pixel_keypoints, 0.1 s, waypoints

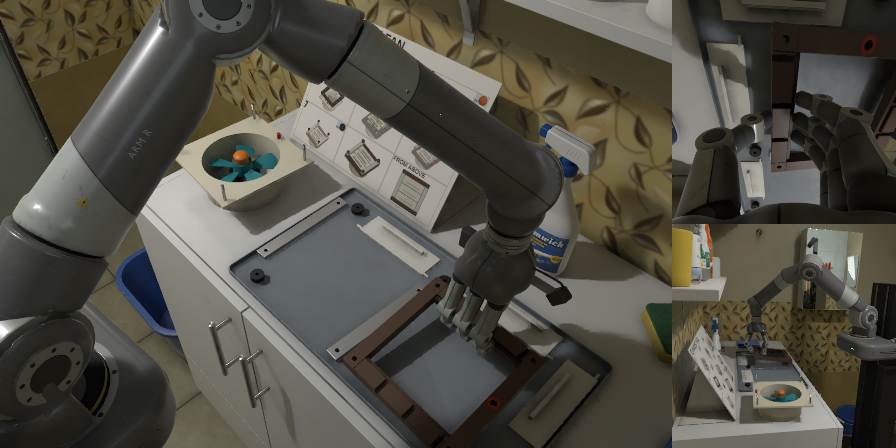R 223 147 889, -1 72 69, -74 46 -49, 25, tips 0 -27 175, 30 22 178, 0 21 178, -30 22 178. Camera 809, -2 -70 -71

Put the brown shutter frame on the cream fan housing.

R643541509635615502625626514t500523492i500487496m500486495r500486495
